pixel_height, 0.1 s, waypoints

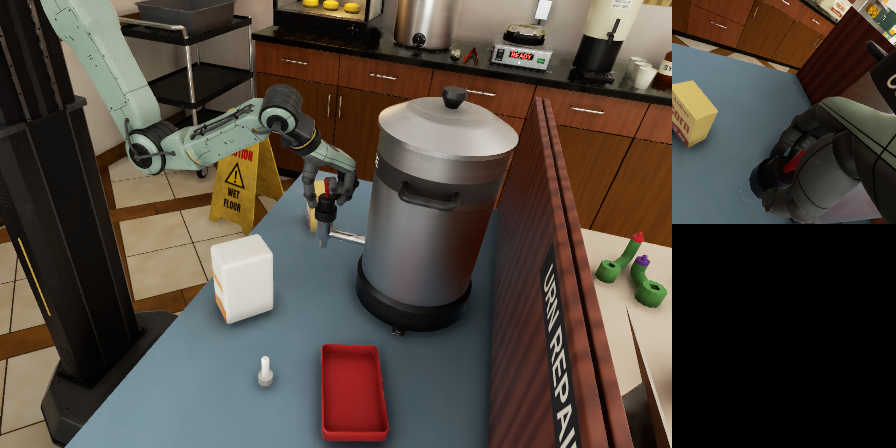R 18 527 873, -1 100 0, 88 1 48, 46, tips 20 23 149, 31 88 150, 8 87 150, -13 49 76. Camera 726, 4 56 83, 100 -7 0

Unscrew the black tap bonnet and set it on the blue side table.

R326197199499573499498t500502500i500500500m500500500r500499503
